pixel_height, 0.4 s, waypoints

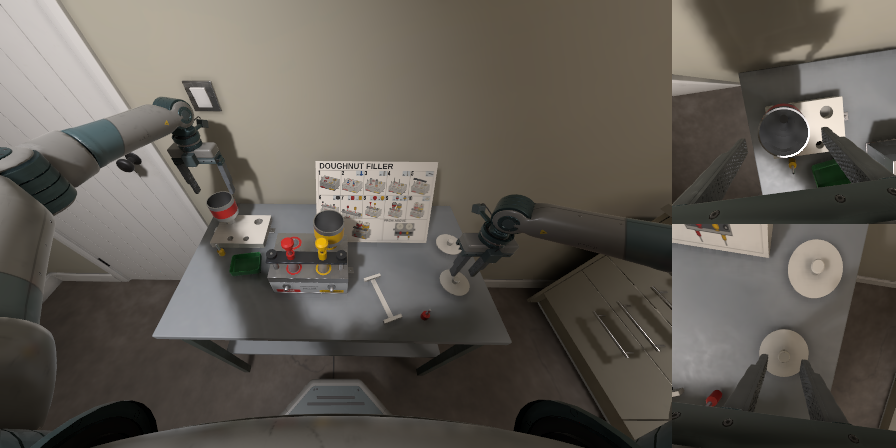R 396 624 347, -1 100 0, 100 1 -1, 48. L -425 510 605, 0 100 0, 100 0 -2, 112. Base. Head 0 49. Camera 703, 0 75 66, 100 0 0

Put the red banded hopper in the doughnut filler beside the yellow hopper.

L216193173 B500500500 E499500
